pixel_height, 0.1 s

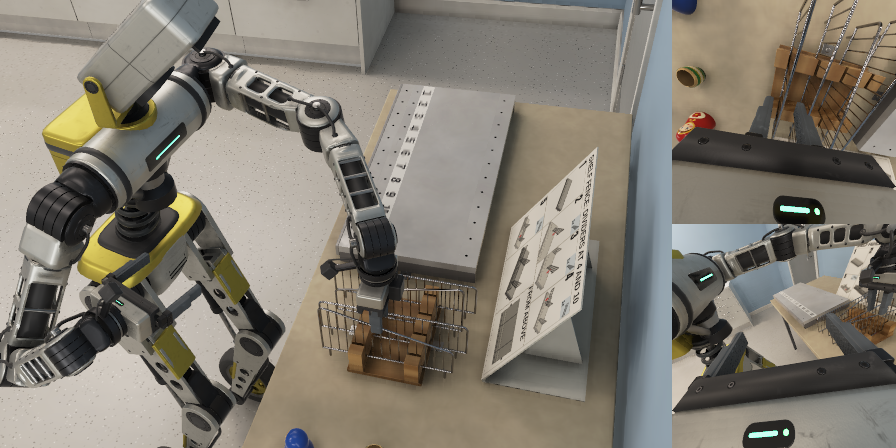R -369 973 874, 57 14 81, 81 8 -58, 110. L -17 1144 893, -2 100 -3, 29 3 96, 30. Base. Camera 1296, -6 70 71, 100 8 0

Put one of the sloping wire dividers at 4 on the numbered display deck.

L378322140 B500500500
